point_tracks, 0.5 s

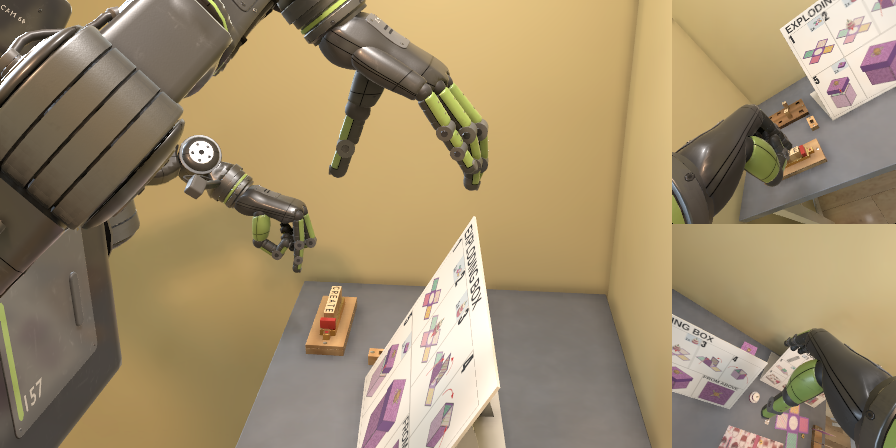R 60 -50 768, 2 93 38, 98 5 -18, 96, tips 15 -12 123, 21 106 124, 4 106 125, -13 107 122, -28 104 102. L -63 64 1359, 28 94 20, -95 24 20, 0, tips 21 -44 80, 17 -48 124, 6 -43 75, -10 -41 66, -22 -39 60. Base. Camera 1504, -2 -93 -38
0: (404.5, 28.1, 0.723)
1: (338.8, 163.5, 0.779)
2: (470.1, 168.1, 0.758)
3: (0.015, -0.012, 0.123)
4: (0.021, 0.106, 0.124)
5: (0.004, 0.106, 0.125)
6: (-0.013, 0.107, 0.122)
7: (-0.028, 0.104, 0.102)
10: (272.2, 190.8, 1.335)
11: (288.6, 265.3, 1.361)
12: (300.7, 262.4, 1.357)
13: (0.021, -0.044, 0.080)
14: (0.017, -0.048, 0.124)
15: (0.006, -0.043, 0.075)
16: (-0.010, -0.041, 0.066)
17: (-0.022, -0.039, 0.060)
base: (0.000, 0.000, 0.000)

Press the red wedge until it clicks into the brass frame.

0: (405.4, 28.3, 0.724)
1: (339.5, 163.5, 0.779)
2: (470.8, 168.2, 0.759)
10: (268.0, 188.7, 1.335)
11: (284.4, 263.2, 1.361)
12: (296.4, 260.3, 1.357)
13: (0.021, -0.044, 0.081)
14: (0.017, -0.049, 0.125)
16: (-0.010, -0.040, 0.067)
